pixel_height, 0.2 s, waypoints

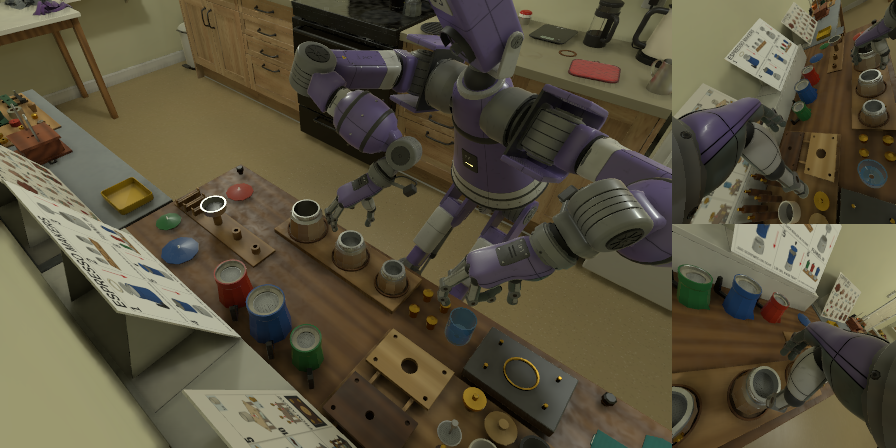R 37 691 714, -5 100 4, -99 -4 -14, 68, tips 15 5 124, 24 88 126, 6 89 125, -10 40 66. L 227 529 380, 0 100 0, 100 0 -6, 90, tips 15 6 125, 24 -99 126, 6 -99 126, -10 -40 66. Base. Camera 832, 0 70 72, 100 0 0

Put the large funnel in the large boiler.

R350221145500500500499t500499501i500500500m500499500r500500499 L478295302500500500499t500500500m500500500r500500499 B500500500
